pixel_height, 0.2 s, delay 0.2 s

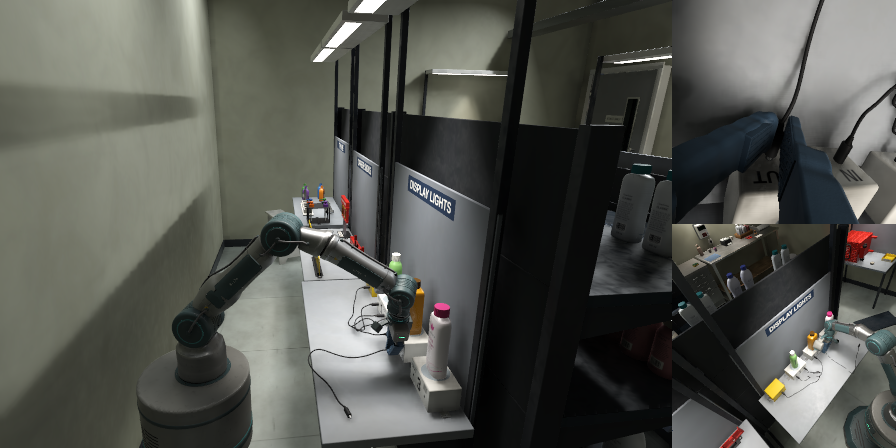R 188 740 1113, -4 95 32, -13 -32 94, 8. Base. Camera 776, 0 29 96, 100 -2 0

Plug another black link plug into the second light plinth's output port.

R391347036500500499511
